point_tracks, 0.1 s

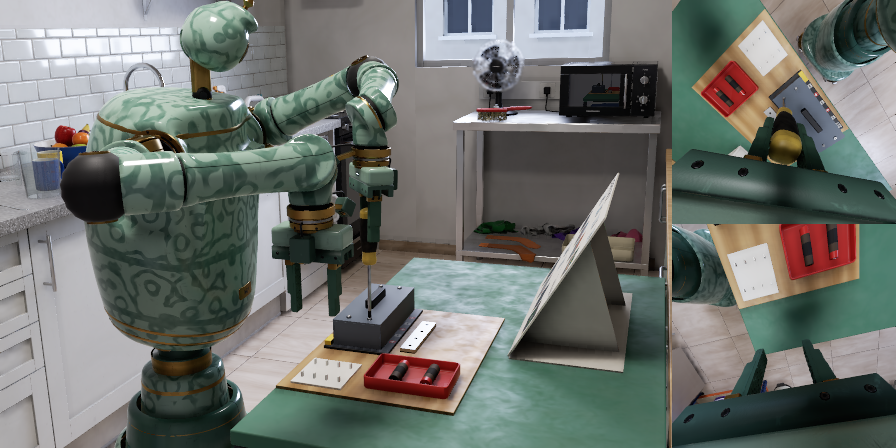R -31 120 1156, 4 97 24, 92 6 -38, 50. L 60 16 1377, 0 98 21, -26 -20 94, 29. Base. Camera 568, -3 -97 -24
0: (310.7, 225.4, 1.126)
1: (292.9, 301.4, 1.169)
2: (335.9, 306.2, 1.142)
10: (369.8, 164.4, 1.352)
11: (364.9, 229.0, 1.401)
12: (373.4, 234.9, 1.354)
base: (0.000, 0.000, 0.000)

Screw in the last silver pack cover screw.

0: (310.9, 225.4, 1.126)
1: (293.2, 301.4, 1.169)
2: (336.2, 306.2, 1.142)
10: (370.3, 165.4, 1.351)
11: (370.5, 231.5, 1.387)
12: (368.2, 234.0, 1.368)
